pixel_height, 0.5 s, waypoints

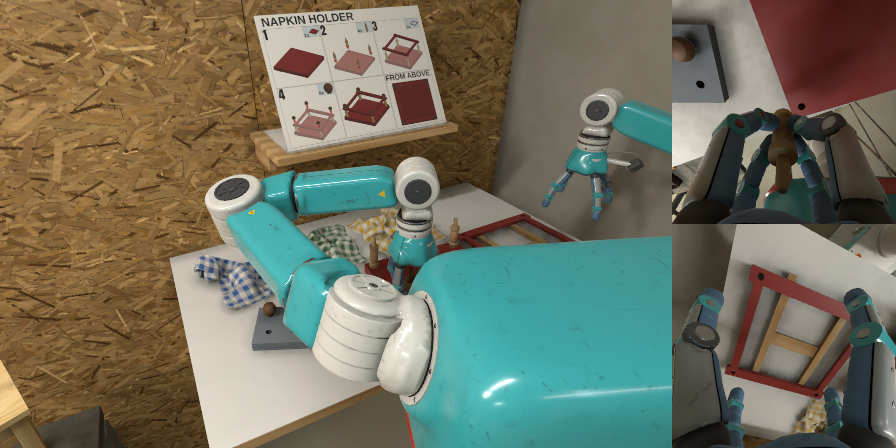R 539 444 869, 0 100 0, -100 0 -5, 126, tips 0 -73 123, 72 0 123, 0 72 123, -72 0 123. L 117 484 611, 0 100 -1, 69 0 72, 14, tips 0 13 122, 15 0 122, 0 -14 122, -13 0 123. Base. Camera 603, -2 49 87, 100 4 0

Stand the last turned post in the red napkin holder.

R576200160500501499500t500500500 L425292117499500501486t500474482i465500470m500537468r537500467 B500500500
